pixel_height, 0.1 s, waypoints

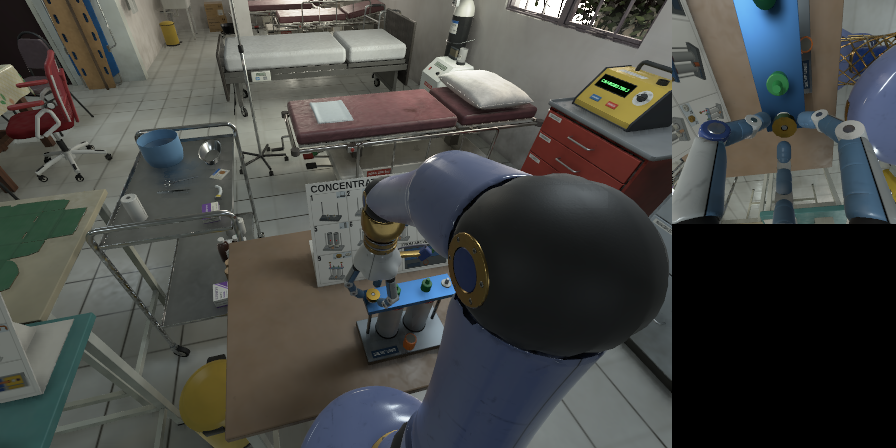R 79 560 381, 0 100 -1, -42 -1 -91, 37, tips 0 -26 146, 23 13 146, -23 13 146. Base. Camera 760, 0 69 73, 100 0 0

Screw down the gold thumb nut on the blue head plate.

R372292195500465500492t500504500i496498500m503498500 B501500501
